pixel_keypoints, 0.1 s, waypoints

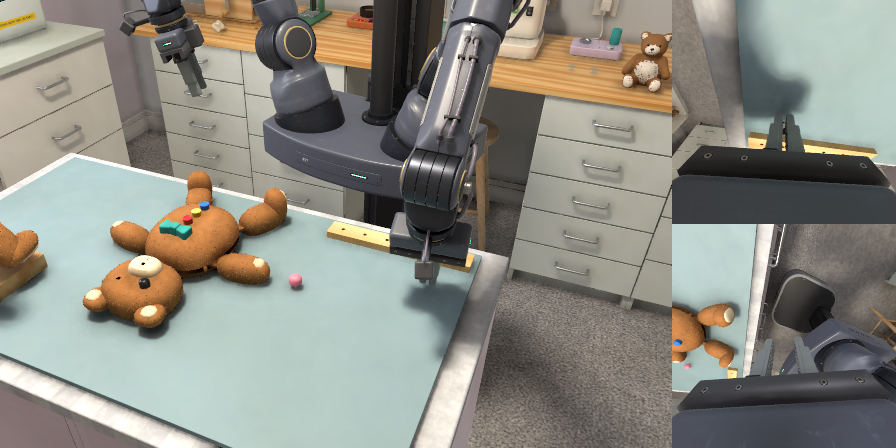R -278 -276 1175, 27 80 53, 5 -56 83, 28. L 146 81 923, 10 61 78, -95 -17 25, 4. Base. Camera 625, 0 -83 -56

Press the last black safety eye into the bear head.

R342221428369320424378306426 L558464466540522479552520488 B500499500
